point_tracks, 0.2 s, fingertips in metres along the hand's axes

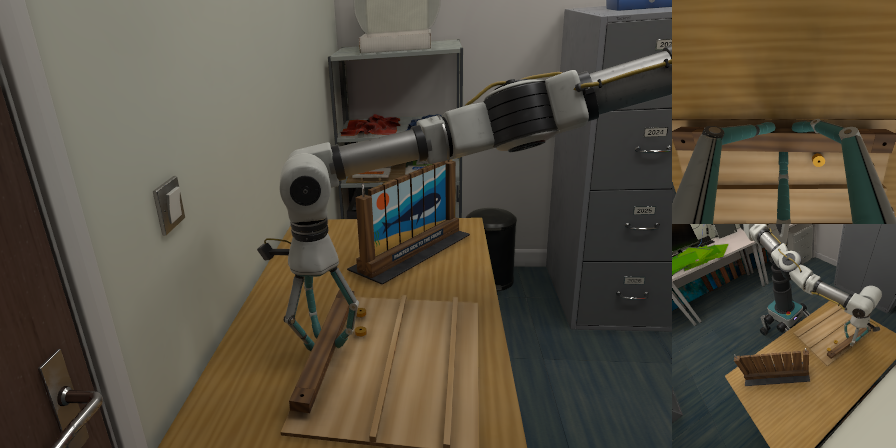R -25 203 976, 8 92 39, 68 -33 65, 35, tips 0 -22 198, 18 10 198, -25 14 200. Base. Camera 595, -8 -92 -38
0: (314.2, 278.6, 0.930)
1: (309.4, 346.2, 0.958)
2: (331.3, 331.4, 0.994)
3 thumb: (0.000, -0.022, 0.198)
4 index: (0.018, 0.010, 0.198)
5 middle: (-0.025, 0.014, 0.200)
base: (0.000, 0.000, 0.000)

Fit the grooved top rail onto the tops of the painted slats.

0: (315.1, 251.2, 0.920)
1: (313.6, 318.1, 0.954)
2: (329.4, 308.3, 0.979)
3 thumb: (0.000, -0.017, 0.197)
4 index: (0.010, 0.006, 0.195)
5 middle: (-0.010, 0.005, 0.195)
